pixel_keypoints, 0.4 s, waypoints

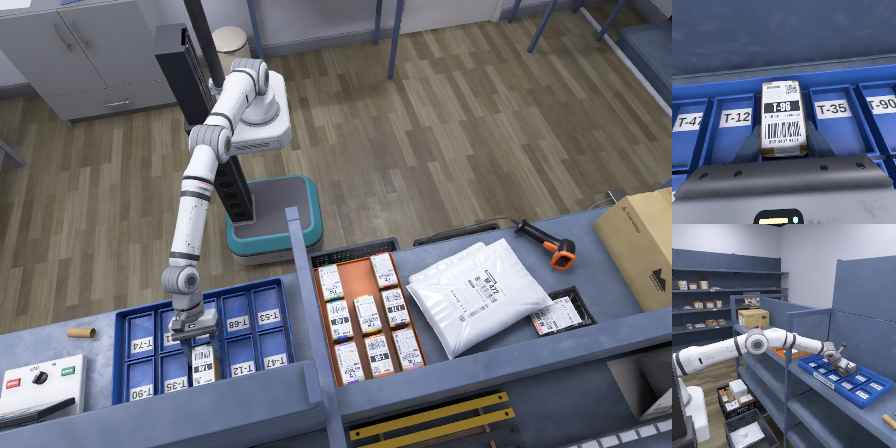R -346 349 1030, 16 95 28, -98 20 -9, 57. Base. Camera 1112, -1 -48 -88

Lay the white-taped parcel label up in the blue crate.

R356636500385690501352702500 B500500500
